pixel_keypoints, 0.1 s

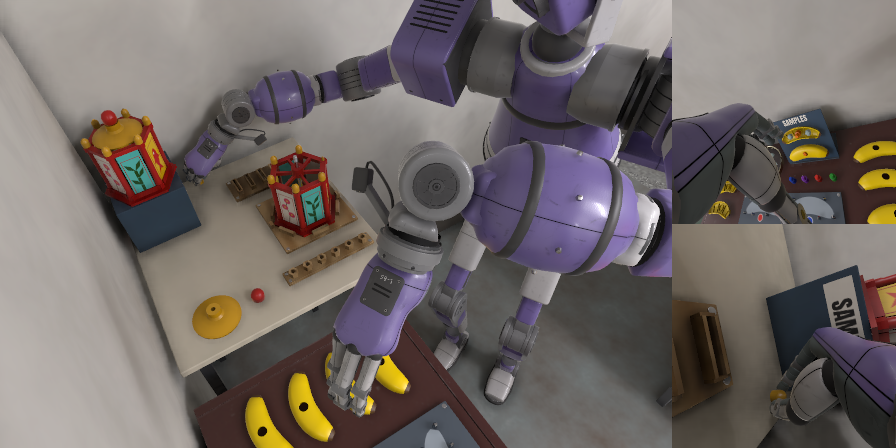R -343 -113 1220, -40 37 84, -50 68 -54, 3, tips 15 33 125, 16 58 126, 7 44 69, -10 40 61. L 36 148 557, 8 66 75, 57 -64 51, 96, tips 15 12 123, 21 -106 124, 4 -106 125, -13 -107 122. Base. Camera 1632, -8 -66 -75

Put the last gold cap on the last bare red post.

R367375471361409472357416475t501507499i501493498m500500498r500500500 L526603500
